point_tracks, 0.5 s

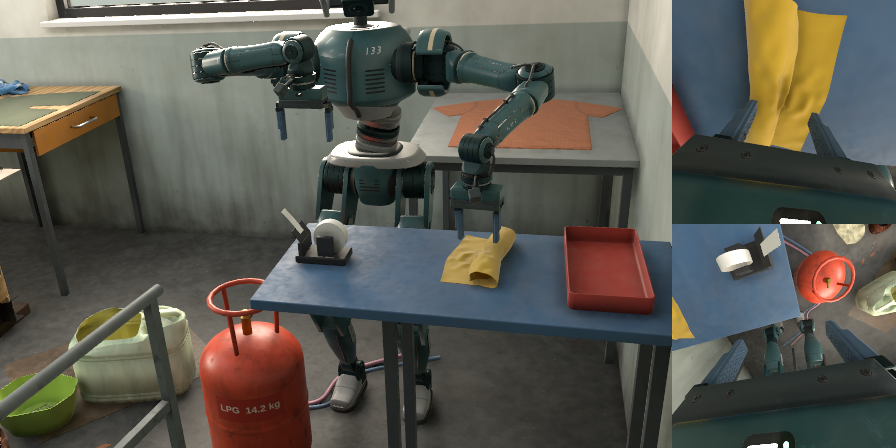R -73 -217 1752, 7 91 40, -94 -7 33, 110. L 326 26 1636, 11 91 40, -89 -9 44, 72. Base. Camera 769, -7 -91 -40
0: (301.1, 86.0, 1.704)
1: (330.4, 135.3, 1.731)
2: (281.0, 133.7, 1.773)
10: (475.8, 185.4, 1.588)
11: (457.9, 232.3, 1.656)
12: (497.2, 236.1, 1.616)
base: (0.000, 0.000, 0.000)

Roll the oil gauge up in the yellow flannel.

0: (300.9, 86.3, 1.704)
1: (330.2, 135.6, 1.731)
2: (280.9, 133.9, 1.773)
10: (510.1, 208.2, 1.572)
11: (463.6, 233.1, 1.646)
12: (496.1, 257.4, 1.634)
